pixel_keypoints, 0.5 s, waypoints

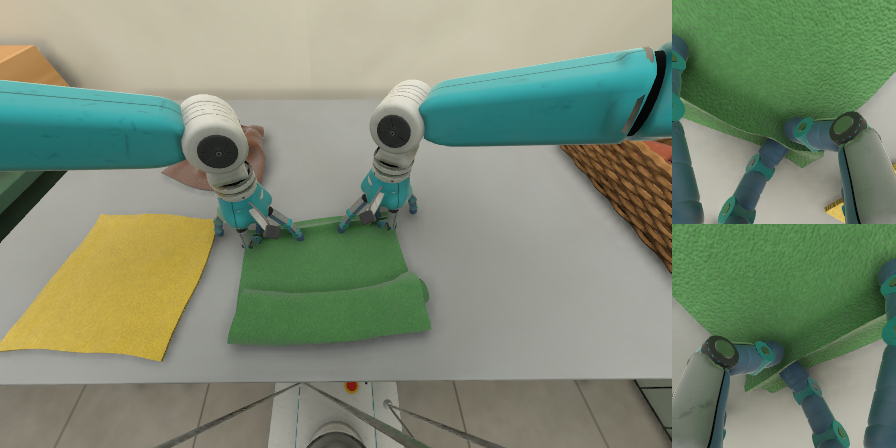R 85 -10 476, 0 58 81, -31 -77 55, 1, tips 0 -10 120, 78 0 121, 0 5 118, -75 0 122. L -146 20 455, -1 58 81, -7 81 -58, 1, tips 0 9 120, 78 0 120, 0 -5 118, -75 0 122. Base. Head 0 54. Camera 394, 0 -58 -81

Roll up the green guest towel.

R551400519543475518539467511t500518487i498500501m500477481r499500500 L403424519422498519424488511t500483488i497500501m500524481r500500500 B500500500
